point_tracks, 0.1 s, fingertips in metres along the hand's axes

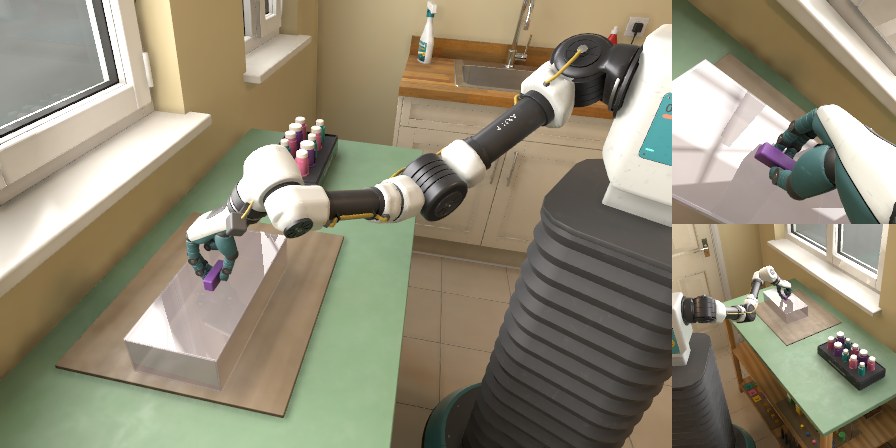R -206 83 779, -4 83 55, -98 -15 15, 12, tips 15 33 124, 23 61 126, 5 60 125, -10 40 61, -21 39 55. Base. Camera 616, 5 -83 -55
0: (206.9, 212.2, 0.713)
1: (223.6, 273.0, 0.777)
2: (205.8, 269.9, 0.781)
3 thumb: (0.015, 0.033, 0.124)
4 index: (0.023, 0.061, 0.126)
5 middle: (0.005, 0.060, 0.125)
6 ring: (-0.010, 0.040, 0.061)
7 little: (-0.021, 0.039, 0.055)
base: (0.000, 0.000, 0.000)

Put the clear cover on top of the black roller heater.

0: (205.5, 184.3, 0.713)
1: (219.2, 246.5, 0.779)
2: (207.8, 245.3, 0.780)
3 thumb: (0.018, 0.059, 0.113)
4 index: (0.021, 0.046, 0.120)
5 middle: (0.005, 0.048, 0.119)
6 ring: (-0.010, 0.040, 0.059)
7 little: (-0.021, 0.039, 0.054)
